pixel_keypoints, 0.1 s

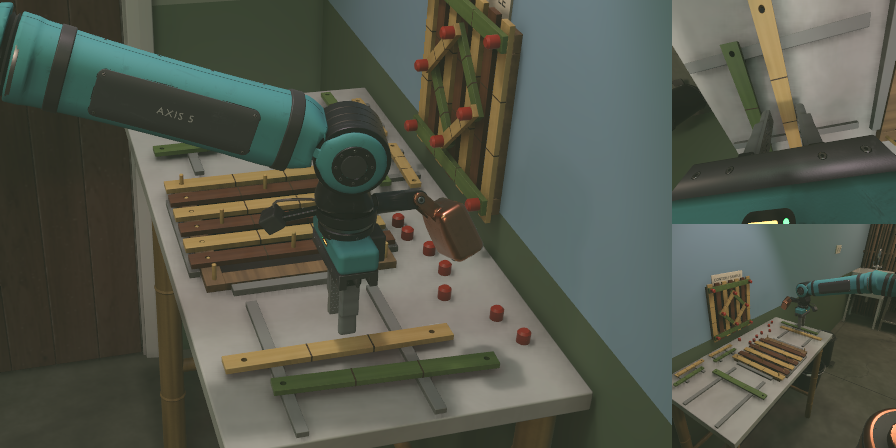R 7 108 1345, -3 86 52, -29 -50 82, 33. Camera 853, 4 -85 -52

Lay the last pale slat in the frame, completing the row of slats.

R508526508
